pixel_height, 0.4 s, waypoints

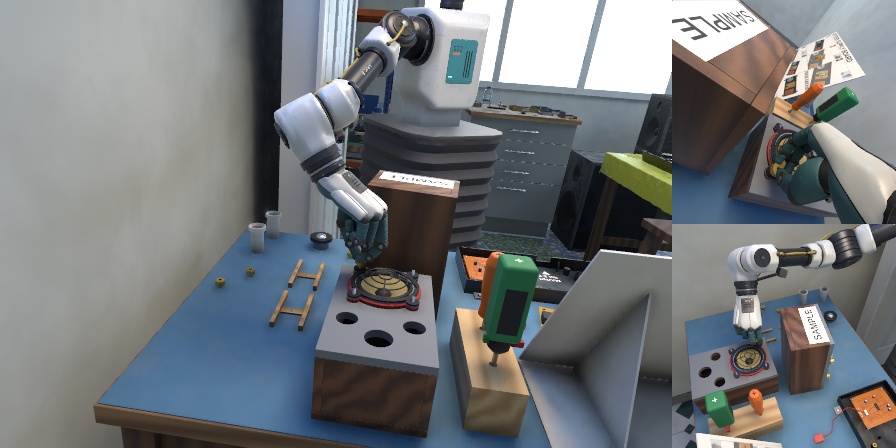R 57 311 670, -1 100 -1, 93 0 -38, 0, tips 14 45 120, 24 63 125, 6 54 121, -10 41 61, -21 40 56. Base. Camera 456, 2 36 93, 100 -7 0

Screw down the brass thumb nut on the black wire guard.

R358255139501583499500t502508498i499489497m500498500r500501496l500500497 B499500500
